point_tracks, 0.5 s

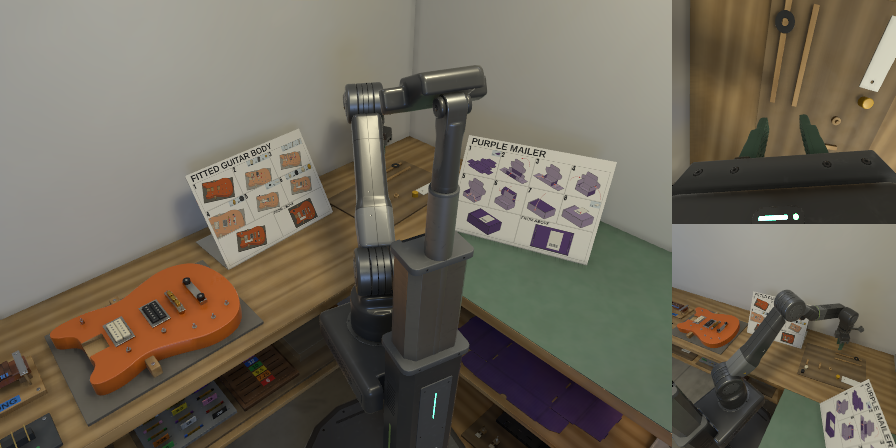R 140 -235 1834, 8 77 63, 86 27 -44, 40. Base. Camera 1869, -4 -81 -59
0: (373.4, 126.2, 1.759)
1: (367.1, 154.6, 1.847)
2: (382.1, 158.3, 1.821)
base: (0.000, 0.000, 0.000)

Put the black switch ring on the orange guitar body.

0: (392.4, 119.7, 1.846)
1: (385.7, 146.8, 1.936)
2: (400.2, 150.3, 1.909)
